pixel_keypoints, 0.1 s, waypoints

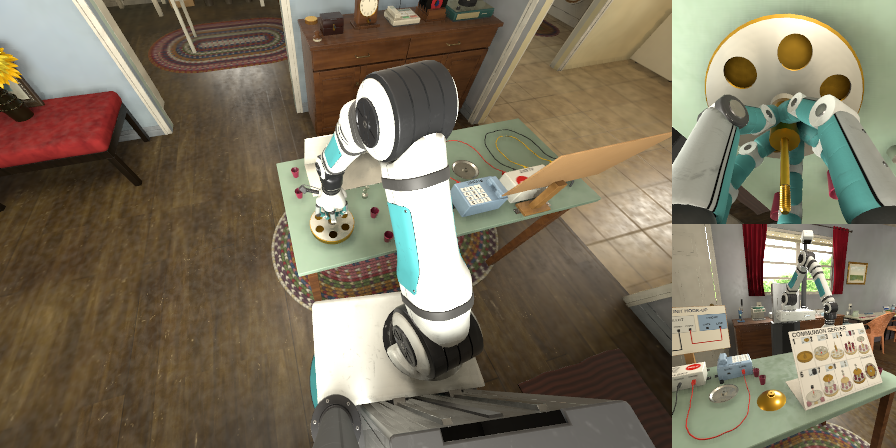R -15 -33 916, 0 53 85, 93 -31 19, 17, tips 0 -16 145, 12 -12 145, 15 8 144, 0 17 143, -15 3 145. Base. Camera 837, 0 -53 -85

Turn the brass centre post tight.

R494455500491486503499485497t501524484i475532472m467485476r496461475l539478472 B500500500
